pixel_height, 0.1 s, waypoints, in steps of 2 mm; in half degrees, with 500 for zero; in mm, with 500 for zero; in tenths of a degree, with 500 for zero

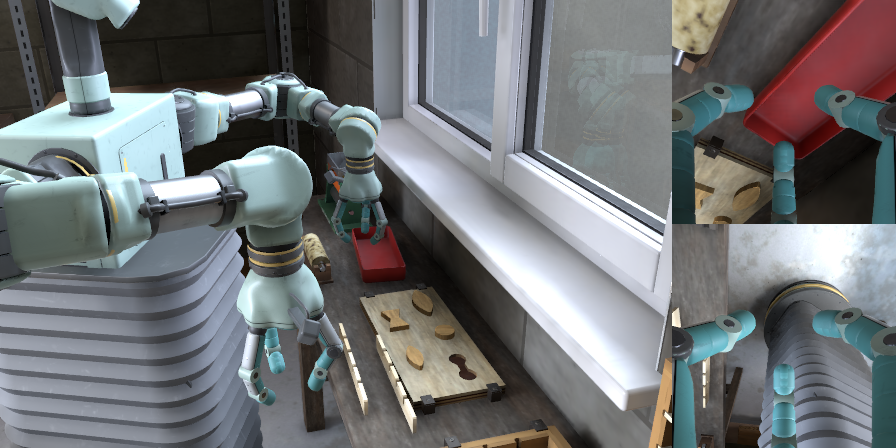R -78 471 634, 0 100 0, -99 0 11, 49, tips 0 -33 147, 28 16 147, -28 16 147. L 32 603 1320, 0 100 0, 22 0 97, 52, tips 0 34 147, 30 -17 147, -29 -17 147. Base. Camera 1472, -2 40 92, 100 4 0

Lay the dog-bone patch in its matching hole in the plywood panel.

R286378500500500500501t500501500i500500500m500500500 L348223435501506501501t500501500i500500500m500500500 B500500500
